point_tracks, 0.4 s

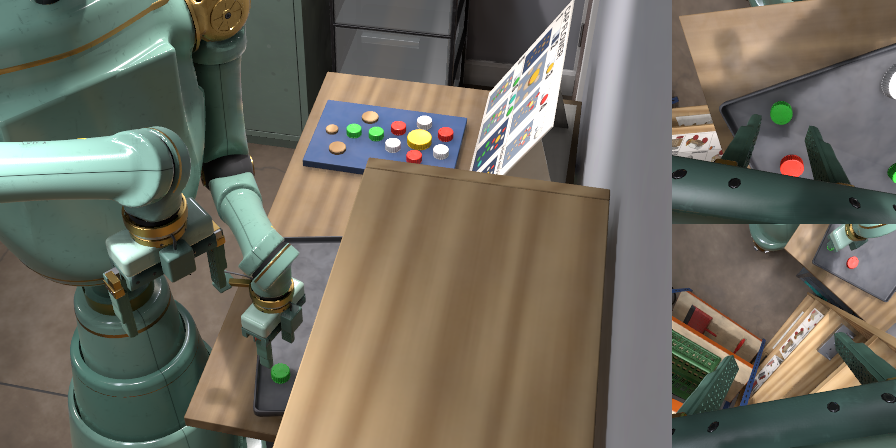R -190 89 1163, 3 71 70, 80 -44 42, 110. L -96 202 1621, 2 72 70, 54 -60 60, 51. Base. Camera 1348, -3 -72 -70
0: (157.6, 226.4, 1.079)
1: (124.6, 326.0, 1.136)
2: (220.2, 273.6, 1.190)
10: (271.8, 298.1, 1.537)
11: (288.6, 332.2, 1.642)
12: (263.8, 361.4, 1.600)
base: (0.000, 0.000, 0.000)

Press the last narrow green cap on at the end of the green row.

0: (157.6, 226.1, 1.079)
1: (124.7, 325.7, 1.136)
2: (220.3, 273.3, 1.190)
10: (271.8, 303.6, 1.542)
11: (288.3, 337.9, 1.647)
12: (263.6, 366.8, 1.604)
